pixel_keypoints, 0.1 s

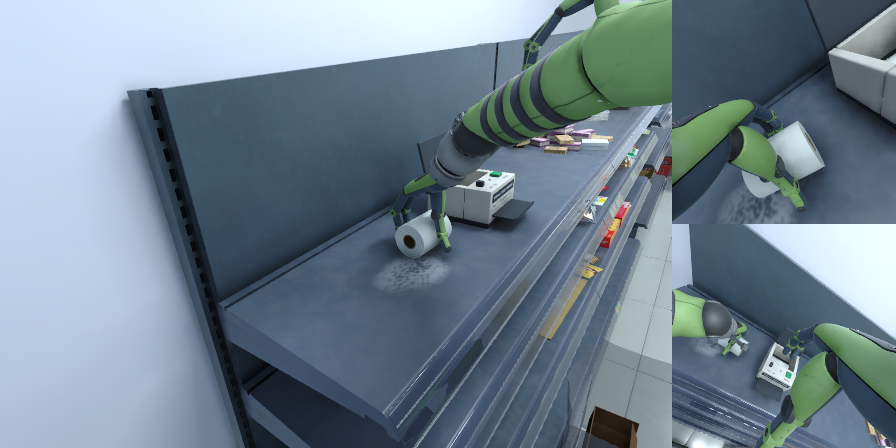R 393 -244 612, 10 91 41, -73 -21 65, 118, tips 15 -28 141, 23 110 144, 6 110 144. L 182 28 761, 9 90 42, 67 25 -70, 76, tips 15 9 145, 23 -82 144, 6 -82 144. Camera 384, -10 -91 -41

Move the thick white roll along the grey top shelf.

R751151500790273500693279500 L588428495605521502571504490t501483503i499513498m500508498
